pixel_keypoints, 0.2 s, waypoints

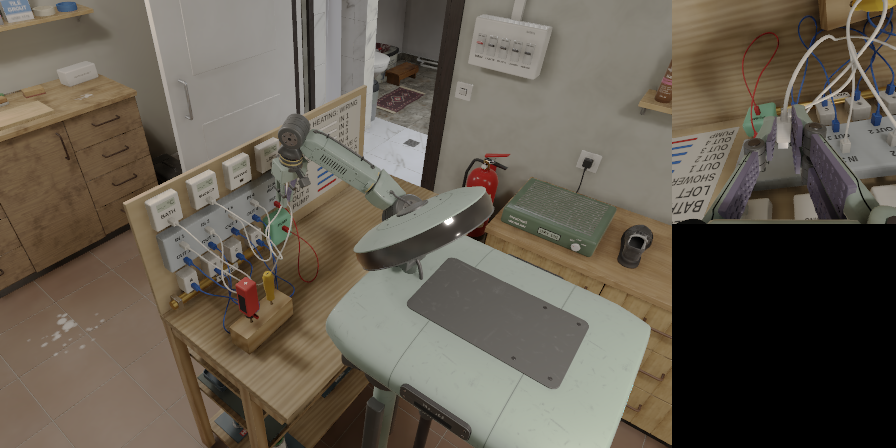R -148 -78 1376, -17 64 75, -79 37 -50, 15. Base. Camera 1919, 1 -79 -62

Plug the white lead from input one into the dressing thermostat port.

R437397502436441499430445504 B500500500
